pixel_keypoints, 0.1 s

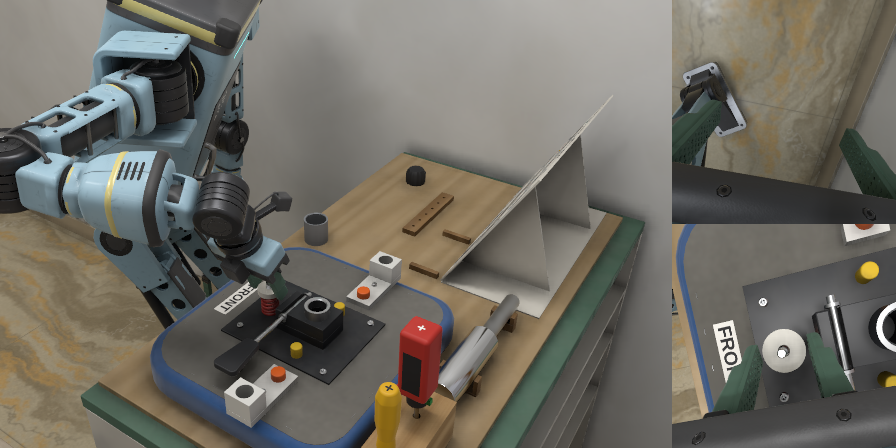R -109 99 1113, 23 59 77, 82 31 -48, 44. L -349 187 2135, -3 79 61, 56 -49 67, 110. Base. Camera 1648, 0 -84 -54

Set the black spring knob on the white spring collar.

R407522497415575498448597496 L384545500 B500500500
